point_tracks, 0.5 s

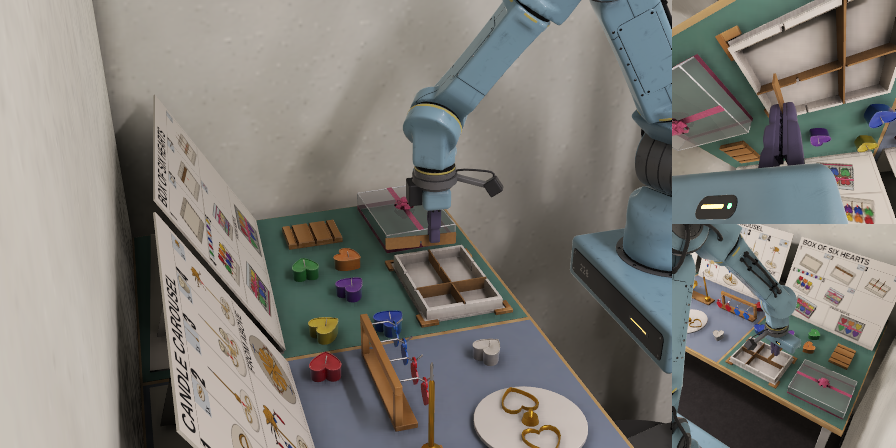R 157 15 1417, 4 89 46, 10 46 -88, 1. Camera 745, -4 -89 -46
0: (433.9, 163.5, 1.362)
1: (431.6, 229.2, 1.427)
2: (434.2, 235.3, 1.408)

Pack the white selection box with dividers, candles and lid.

0: (452.5, 179.2, 1.356)
1: (448.6, 244.6, 1.420)
2: (452.8, 250.5, 1.403)
